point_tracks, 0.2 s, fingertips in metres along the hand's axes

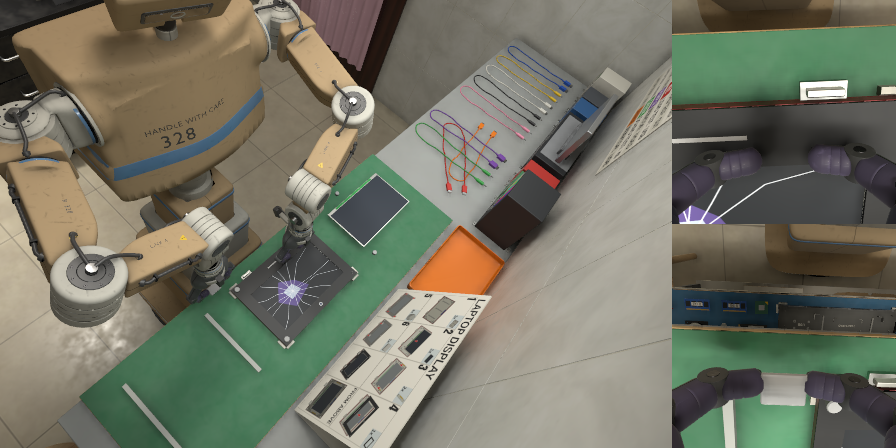R -301 158 971, -20 48 86, 65 -59 48, 23, tips 0 -20 129, 0 20 130. L -118 78 1091, -20 47 86, 65 -59 48, 28, tips 0 23 129, 0 -21 129. Base. Camera 1012, 21 -48 -85
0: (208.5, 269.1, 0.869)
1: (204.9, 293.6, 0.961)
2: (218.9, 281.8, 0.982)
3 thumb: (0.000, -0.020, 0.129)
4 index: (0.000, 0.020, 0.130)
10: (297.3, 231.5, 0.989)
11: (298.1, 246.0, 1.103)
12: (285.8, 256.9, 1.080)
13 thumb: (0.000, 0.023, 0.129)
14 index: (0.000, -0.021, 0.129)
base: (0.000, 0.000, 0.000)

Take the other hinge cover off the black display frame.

0: (203.7, 276.0, 0.878)
1: (202.6, 297.6, 0.973)
2: (211.9, 289.8, 0.987)
3 thumb: (0.000, -0.010, 0.125)
4 index: (0.000, 0.002, 0.121)
10: (296.6, 233.1, 0.997)
11: (297.9, 246.7, 1.112)
12: (284.1, 259.0, 1.086)
13 thumb: (0.000, 0.023, 0.133)
14 index: (0.000, -0.027, 0.134)
